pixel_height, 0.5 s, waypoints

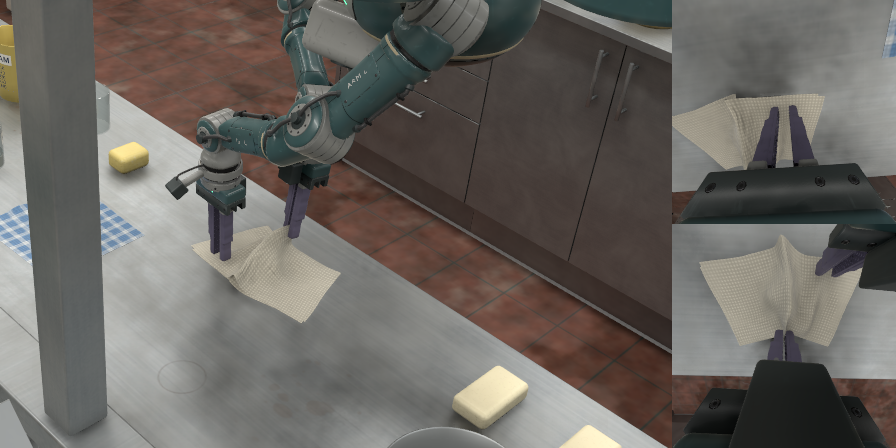R 22 1016 1460, -10 99 -9, -67 0 74, 3. L -92 1051 1435, 3 100 2, -68 0 73, 14. Camera 1077, 5 56 82, 100 -9 0

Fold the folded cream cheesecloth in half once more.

R290228060500500500501 L219253012500500501500
